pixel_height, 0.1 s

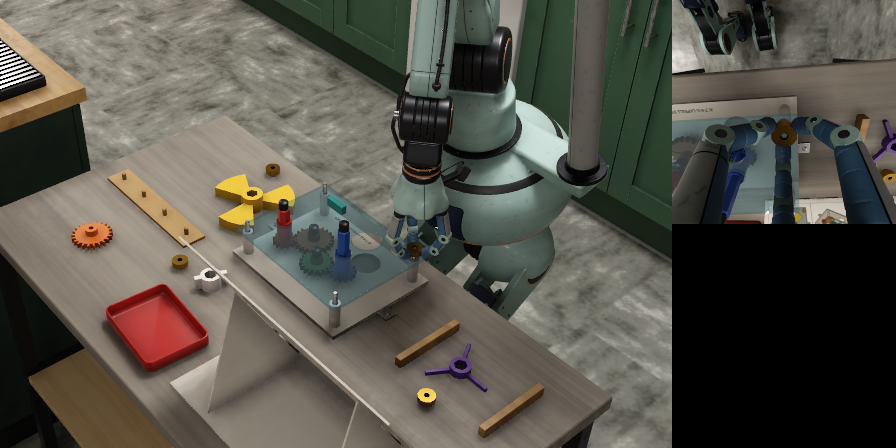R 149 1046 1248, 0 100 1, 11 1 -99, 21, tips 0 -18 146, 15 9 146, -17 9 146. Base. Camera 1115, 1 63 78, 100 -2 0

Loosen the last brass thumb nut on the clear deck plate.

R414246071499441500485t500517491i480488487m521489487 B500500500
